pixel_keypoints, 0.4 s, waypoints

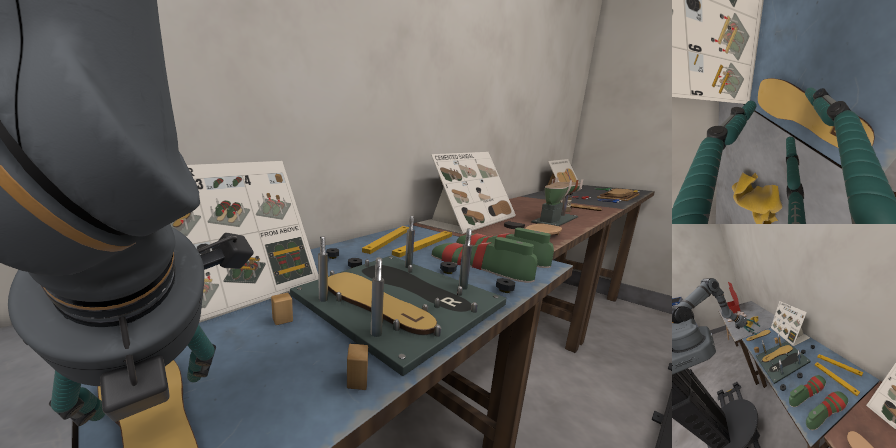R -205 153 335, -35 61 71, 94 26 24, 87. Base. Camera 311, 0 -97 -26

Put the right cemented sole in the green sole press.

R298665505257712503358734501
